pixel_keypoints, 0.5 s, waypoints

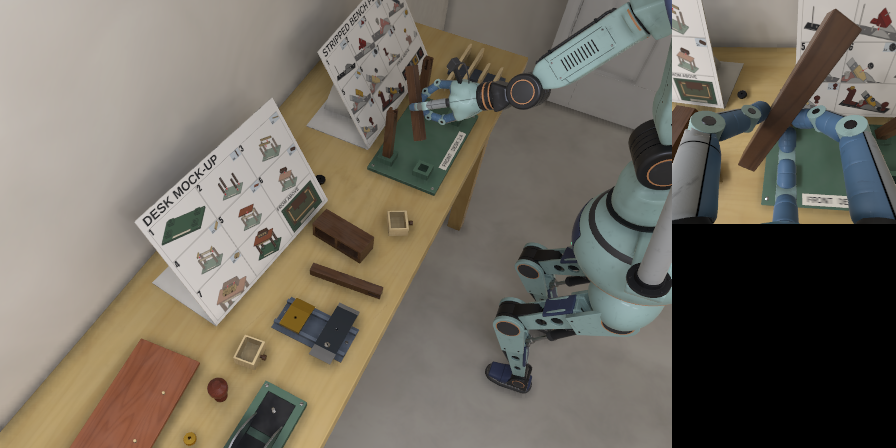R 195 -272 1371, -80 0 61, 58 -26 77, 19, tips 0 -23 147, 11 10 143, -10 10 144. Base. Camera 1167, 1 -59 -80

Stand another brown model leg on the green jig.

R631312500581324504585322496t500511496i497494498m503494497 B470443500
